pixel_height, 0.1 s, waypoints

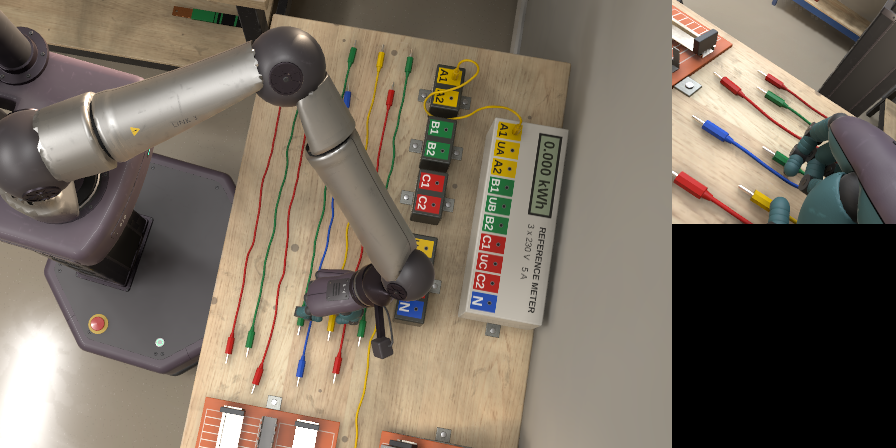R -32 1396 121, -1 98 -20, -100 1 9, 10, tips 18 29 106, 18 65 108, 6 43 74, -10 40 66, -22 39 60. Base. Camera 1435, -1 98 20, 100 2 0

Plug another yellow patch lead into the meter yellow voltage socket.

R331319003500513501501t500500500i500500500m500500500r500500500l501500500 B500500500
